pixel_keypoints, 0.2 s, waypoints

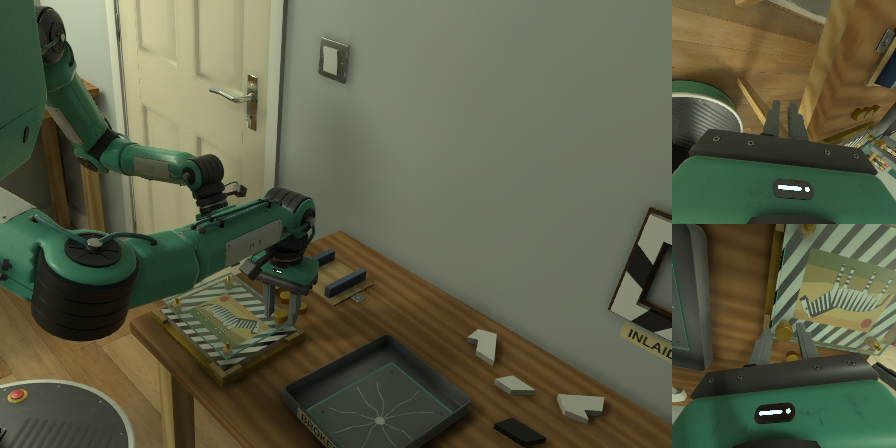R -98 160 1058, -9 86 50, -92 -27 29, 36. L -236 83 1326, 28 95 13, 66 -9 -75, 13. Base. Camera 1529, 10 -86 -49

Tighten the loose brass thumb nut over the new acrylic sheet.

R448548499460632510429631489 L379478500 B500500500
